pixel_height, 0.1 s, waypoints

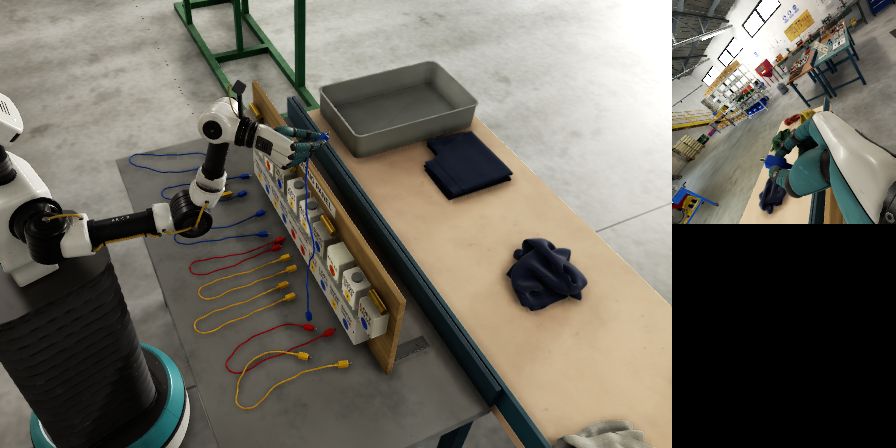R -6 857 1068, 88 23 41, 42 0 -91, 3, tips 18 33 124, 19 57 126, 7 45 62, -10 43 56, -22 42 51. Base. Camera 1506, 3 72 69, 100 -4 0

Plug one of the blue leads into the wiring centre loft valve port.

R312161595500500499497t503522492i501478490m500500500r500499500l501500500 B500499500
